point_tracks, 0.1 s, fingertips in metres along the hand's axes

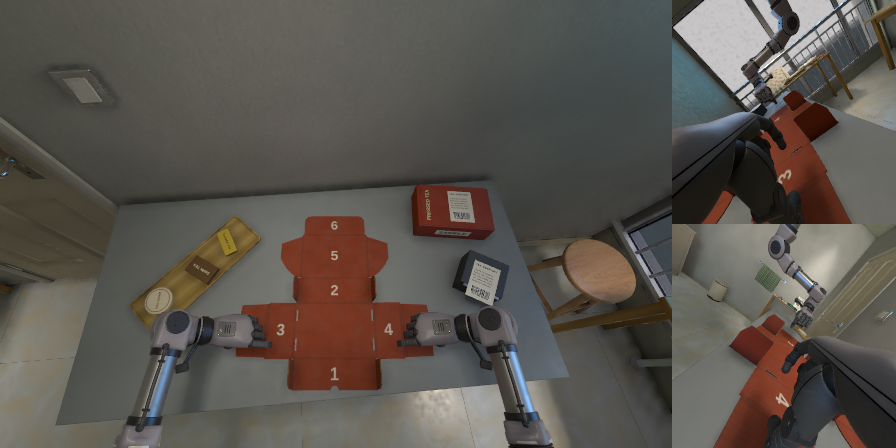R 206 313 789, -31 44 84, -95 -14 -28, 37, tips 15 11 114, 24 82 116, 5 43 74, -11 40 66, -27 38 59. L -213 317 787, 31 43 85, -95 15 27, 37, tips 15 -11 115, 24 -82 115, 5 -44 74, -11 -40 66, -27 -38 59. Base. Head 0 63. Camera 905, 0 -45 -89
0: (438.6, 334.1, 0.688)
1: (420.5, 339.5, 0.797)
2: (401.9, 339.0, 0.781)
3 thumb: (0.015, 0.011, 0.114)
4 index: (0.024, 0.082, 0.116)
5 middle: (0.005, 0.043, 0.074)
6 ring: (-0.011, 0.040, 0.066)
7 little: (-0.027, 0.038, 0.059)
10: (228.2, 336.2, 0.685)
11: (246.7, 341.1, 0.795)
12: (265.2, 340.4, 0.779)
13 thumb: (0.015, -0.011, 0.115)
14 index: (0.024, -0.082, 0.115)
15 middle: (0.005, -0.044, 0.074)
16 ring: (-0.011, -0.040, 0.066)
17 little: (-0.027, -0.038, 0.059)
base: (0.000, 0.000, 0.000)
head: (-0.001, 1.101)

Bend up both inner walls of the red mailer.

0: (449.4, 324.4, 0.712)
1: (430.5, 330.8, 0.821)
2: (412.6, 330.1, 0.805)
5 middle: (0.005, 0.044, 0.074)
6 ring: (-0.012, 0.040, 0.066)
10: (217.0, 326.8, 0.709)
11: (236.4, 332.8, 0.818)
12: (254.2, 331.9, 0.803)
14 index: (0.024, -0.082, 0.116)
15 middle: (0.005, -0.044, 0.075)
16 ring: (-0.012, -0.040, 0.066)
